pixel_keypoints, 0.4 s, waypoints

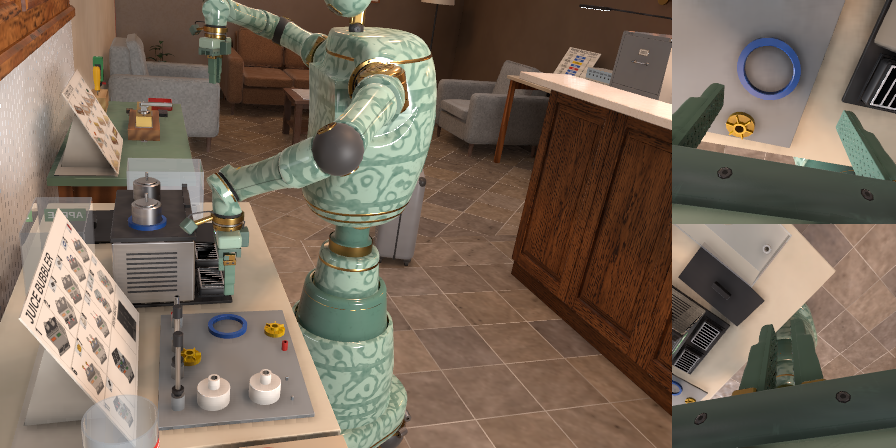R -366 -438 1818, -10 92 38, 33 -33 88, 14. L -240 115 1318, -9 92 39, -27 -40 88, 102. Base. Camera 762, 10 -92 -38

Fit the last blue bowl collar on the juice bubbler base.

R380221500 L394555510389607509395650510 B500500500
